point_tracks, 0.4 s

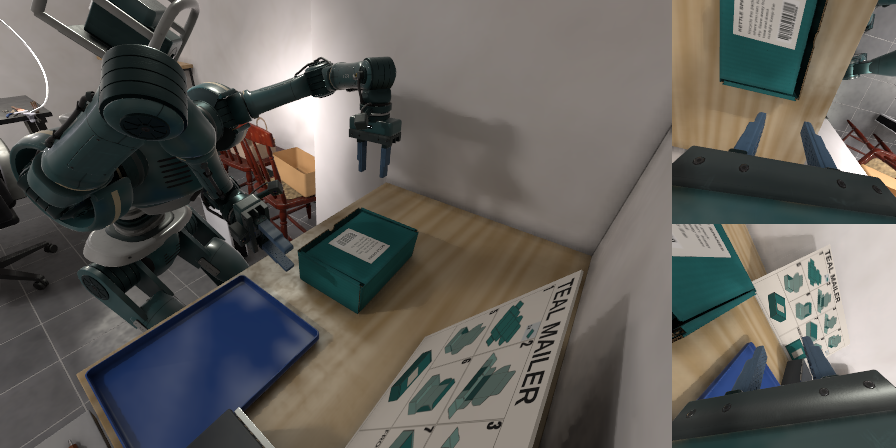R -92 57 576, 70 59 -39, 8 -62 -78, 51. L 88 -132 760, 2 84 54, -78 -32 54, 50. Base. Camera 512, 1 -83 -56
0: (245.9, 216.0, 0.623)
1: (285.6, 264.4, 0.603)
2: (283.9, 243.6, 0.548)
10: (374.2, 117.0, 0.696)
11: (359.8, 164.7, 0.779)
12: (384.2, 171.4, 0.742)
base: (0.000, 0.000, 0.000)

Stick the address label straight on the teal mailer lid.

0: (245.6, 215.9, 0.623)
1: (285.1, 264.4, 0.603)
2: (283.3, 243.6, 0.548)
10: (374.7, 115.4, 0.698)
11: (360.3, 163.1, 0.781)
12: (384.6, 169.7, 0.744)
